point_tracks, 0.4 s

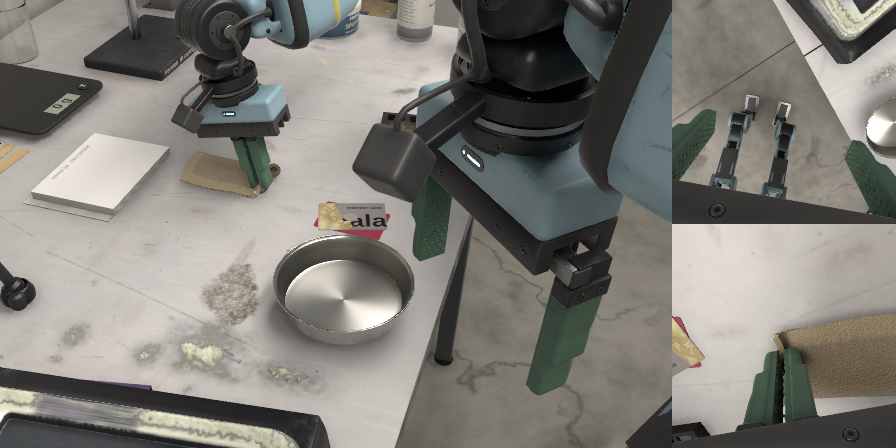R -100 -61 949, 20 80 56, -93 -2 37, 4. L 88 44 431, -1 78 63, -44 -56 70, 110. Camera 567, 1 -78 -63
0: (233.2, 93.4, 0.882)
1: (267.2, 176.3, 0.945)
2: (250.7, 176.3, 0.954)
10: (515.7, 122.7, 0.356)
11: (425.2, 234.7, 0.476)
12: (554.1, 375.5, 0.385)

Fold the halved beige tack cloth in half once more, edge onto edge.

0: (228.5, 81.5, 0.873)
1: (260.7, 165.7, 0.938)
2: (247.0, 165.6, 0.945)
10: (515.1, 122.5, 0.356)
11: (424.8, 234.6, 0.476)
12: (553.6, 375.3, 0.385)
